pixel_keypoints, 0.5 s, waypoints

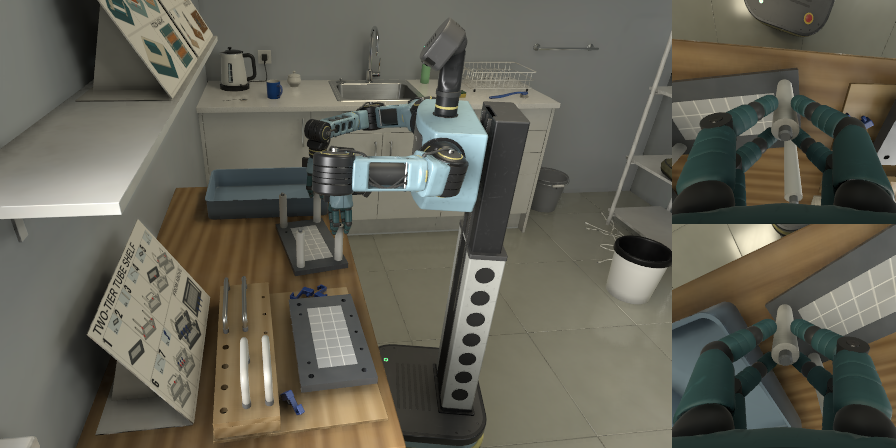R -63 -108 1656, -2 87 49, -23 47 -85, 12, tips 19 -14 131, 19 14 131, -19 14 131, -19 -14 131. L 10 11 1449, -3 87 49, 19 49 -85, 11, tips 19 14 131, 19 -13 131, -19 -13 131, -19 13 131. Base. Camera 859, 2 -87 -49

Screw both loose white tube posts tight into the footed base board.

R481403500480448503482456498t500499500i500501500m500501500r500499500 L504450500506508500498500501t500501500i500499500m500499500r500501500 B500500500
